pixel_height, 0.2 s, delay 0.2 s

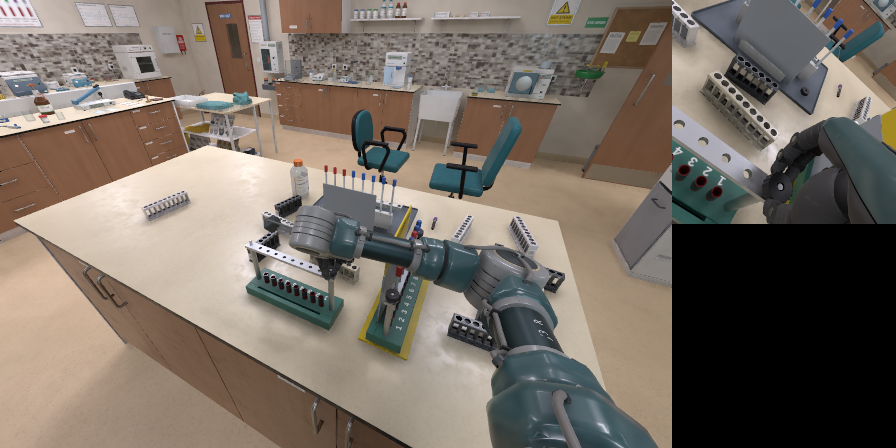R -12 472 467, 0 100 0, 40 0 91, 21, tips 16 28 124, 24 64 125, 7 64 124, -10 42 56, -22 42 51. Base. Head -29 35. Camera 656, 0 58 81, 100 0 0

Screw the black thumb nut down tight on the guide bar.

R330269183500498500506t499497500i500504500m500504500r500499501l500499501 B500500500 E501499
